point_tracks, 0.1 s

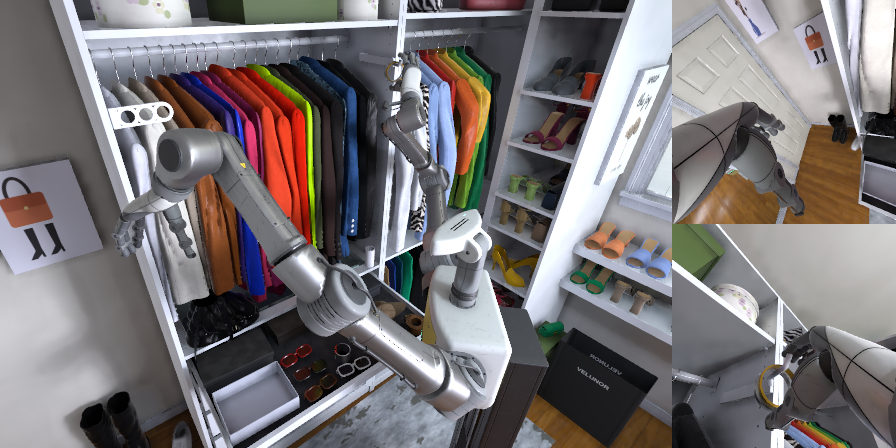R 213 -535 1303, -26 -50 83, 33 -85 -41, 90, tips 10 -2 134, 25 104 135, 7 104 136, -11 105 131. L -340 46 726, 0 86 51, 99 8 -14, 104, tips 9 10 133, 25 -112 135, 6 -113 135, -11 -113 131. Camera 1234, 0 -86 -52
0: (410.1, 76.8, 1.203)
1: (389.5, 86.6, 1.325)
2: (402.0, 54.8, 1.280)
3: (0.010, -0.002, 0.134)
4: (0.025, 0.104, 0.135)
5: (0.007, 0.104, 0.136)
6: (-0.011, 0.105, 0.131)
10: (145.6, 191.0, 0.664)
11: (191.3, 249.0, 0.717)
12: (133.0, 243.5, 0.734)
13: (0.009, 0.010, 0.133)
14: (0.025, -0.112, 0.135)
15: (0.006, -0.113, 0.135)
16: (-0.011, -0.113, 0.131)

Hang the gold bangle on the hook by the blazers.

0: (413.6, 78.4, 1.180)
1: (392.3, 88.3, 1.302)
2: (405.2, 55.8, 1.256)
4: (0.025, 0.105, 0.135)
5: (0.006, 0.105, 0.135)
10: (145.5, 191.2, 0.663)
11: (191.2, 249.2, 0.717)
12: (132.8, 243.6, 0.733)
